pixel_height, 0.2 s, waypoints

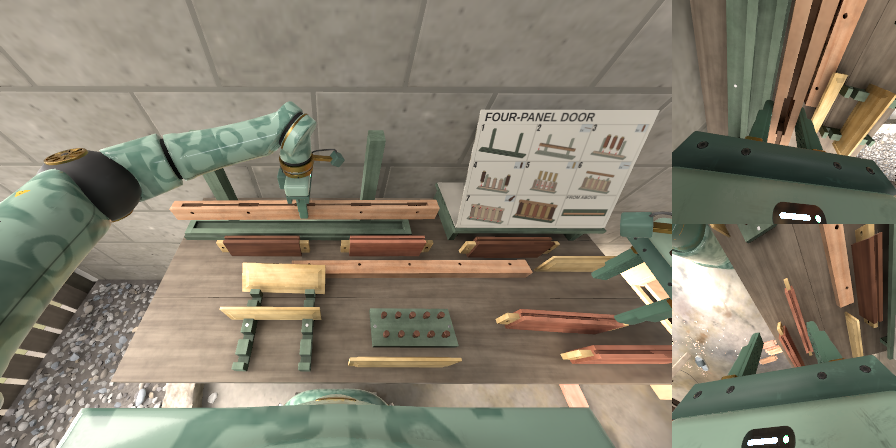R 440 350 137, 0 100 -1, 20 0 98, 62. L -79 429 391, 1 100 -1, 0 -1 -100, 30. Base. Head 0 51. Camera 601, 0 78 62, 100 0 0

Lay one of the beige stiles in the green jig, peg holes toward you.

R617294251500500500500 L304207174500500500490 B517522500 E499499
